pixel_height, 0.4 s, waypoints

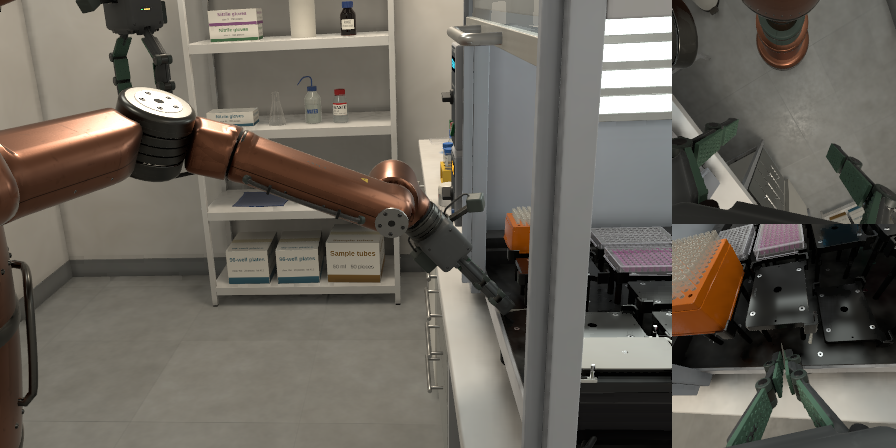R 243 476 1016, 65 76 9, 13 0 -99, 5. L -323 150 1133, 0 100 0, -65 0 76, 138. Camera 498, -2 31 95, 100 5 0

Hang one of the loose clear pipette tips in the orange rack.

R484275062465459495502 L145105349
